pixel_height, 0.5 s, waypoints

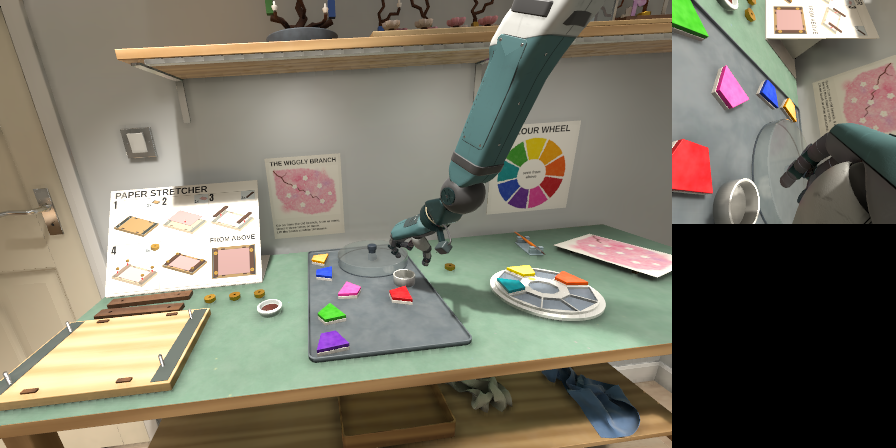R 162 316 676, 20 90 39, -81 -7 58, 35, tips 15 12 124, 15 81 125, 6 43 74. Base. Camera 406, -2 31 95, 100 6 0

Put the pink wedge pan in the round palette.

R356267075511463487499t500499500m500500500 B500500500
